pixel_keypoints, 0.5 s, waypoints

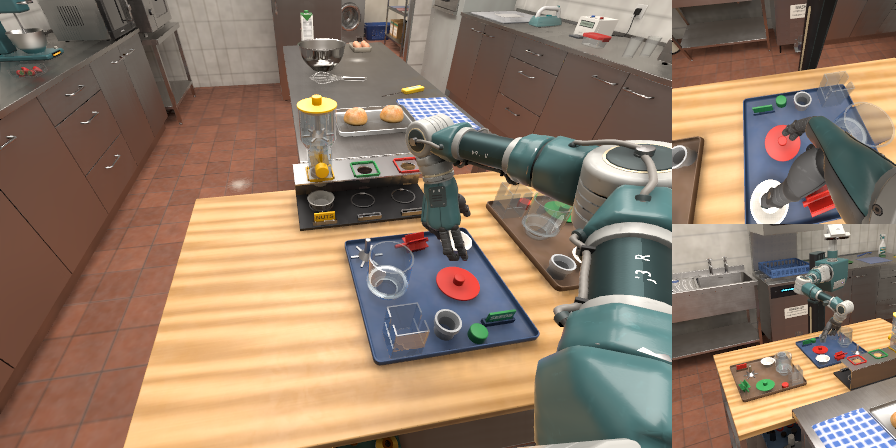R 271 20 673, 57 51 64, -30 86 -42, 92, tips 15 -6 124, 24 100 125, 6 101 125, -10 40 66, -21 39 59. Base. Head -30 41. Camera 579, 0 -75 -66

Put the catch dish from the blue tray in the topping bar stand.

R606459606612468618636519595t500500500i500500500m500501500r500500500l500500502 B500500500
